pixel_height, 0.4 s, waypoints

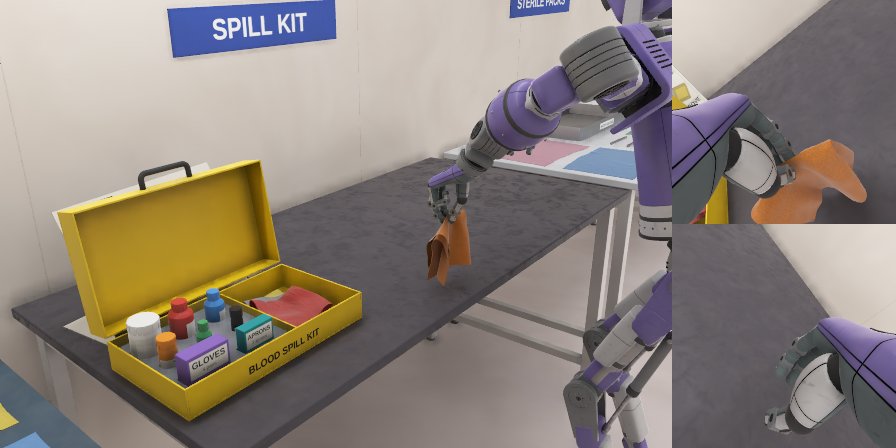R 540 477 1879, 0 100 1, -99 0 12, 36, tips 15 21 125, 24 72 126, 6 72 125, -10 40 66. L 232 481 1319, 0 100 0, 73 0 -69, 0, tips 16 -42 122, 23 -56 124, 6 -57 124, -10 -43 56. Base. Camera 649, -1 35 94, 100 4 0

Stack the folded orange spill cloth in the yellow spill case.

R519149173500501500501t500500500i500500500m500500500r500500500 L449216168500501500500t503478489i498512495m500509495r500501501 B497556501
